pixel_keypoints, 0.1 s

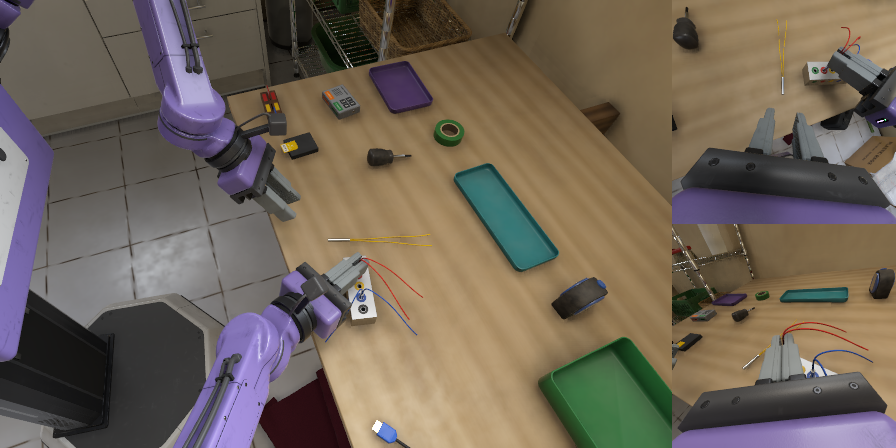R 33 65 670, 67 -46 59, 72 60 -35, 5. L -80 -32 705, 56 56 62, -14 80 -59, 28. Camera 676, 3 -53 -85

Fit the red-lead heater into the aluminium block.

R466628508515557506525569509 L401400500
